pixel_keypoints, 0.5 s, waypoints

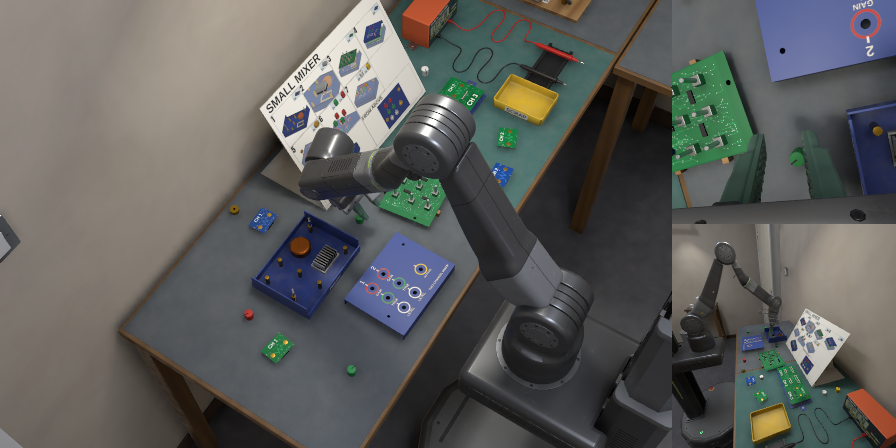R 70 -35 1848, 36 47 80, -64 75 -16, 28. Base. Camera 1652, -6 -53 -85

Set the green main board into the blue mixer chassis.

R524445501550437505552469505 B500500500
